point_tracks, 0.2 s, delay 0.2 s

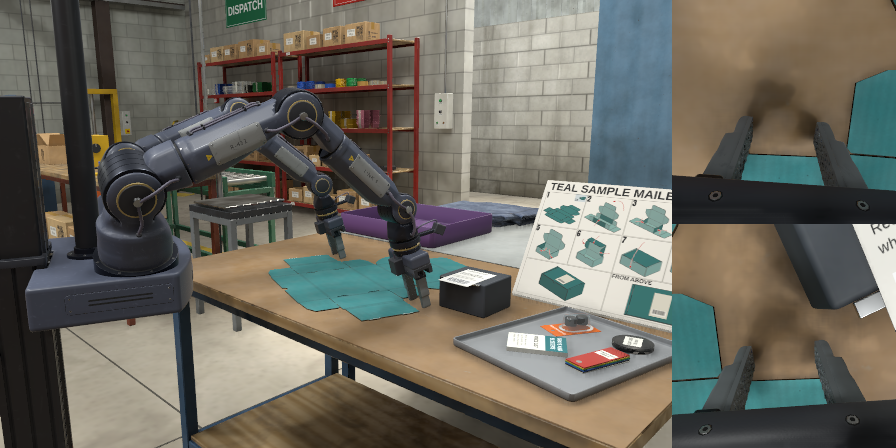R 191 171 1335, 25 93 28, 38 17 -91, 49. L 7 87 1782, 26 92 28, 38 17 -91, 50. Base. Camera 443, -2 -98 -19
0: (406.2, 249.5, 1.301)
1: (410.3, 292.9, 1.366)
2: (425.5, 301.4, 1.303)
10: (327.2, 215.2, 1.748)
11: (341.8, 253.9, 1.750)
12: (333.1, 248.9, 1.813)
base: (0.000, 0.000, 0.000)

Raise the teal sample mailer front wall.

0: (405.5, 252.2, 1.301)
1: (409.7, 295.4, 1.366)
2: (424.9, 304.1, 1.303)
10: (326.5, 217.0, 1.748)
11: (341.1, 255.7, 1.750)
12: (332.5, 250.6, 1.814)
